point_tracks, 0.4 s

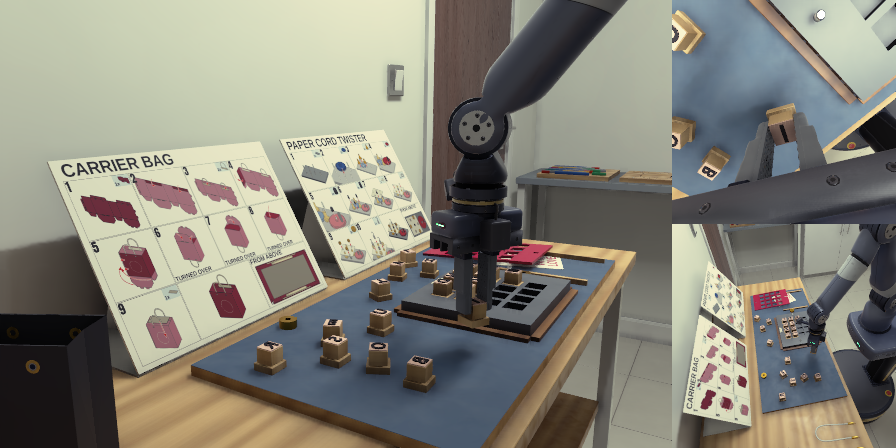R 179 100 760, 1 98 20, 89 -10 44, 23. Base. Camera 337, -1 -98 -20
0: (476.5, 209.3, 0.737)
1: (459.9, 303.3, 0.751)
2: (486.0, 298.2, 0.770)
base: (0.000, 0.000, 0.000)

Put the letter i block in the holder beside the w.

0: (497.2, 179.1, 0.837)
1: (490.5, 261.9, 0.855)
2: (497.8, 259.2, 0.868)
